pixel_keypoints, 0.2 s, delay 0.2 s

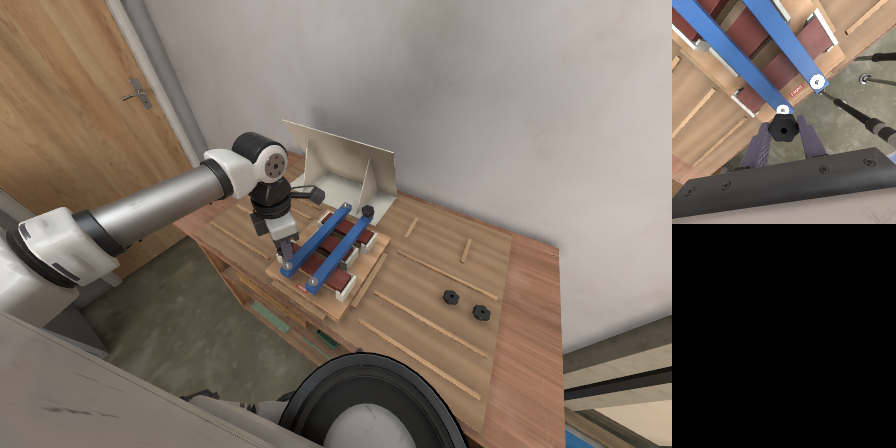R -116 53 507, 0 69 73, 47 64 -61, 37. Base. Camera 590, 0 -69 -72

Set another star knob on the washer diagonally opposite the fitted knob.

R435475503442523496450544509 B500500500
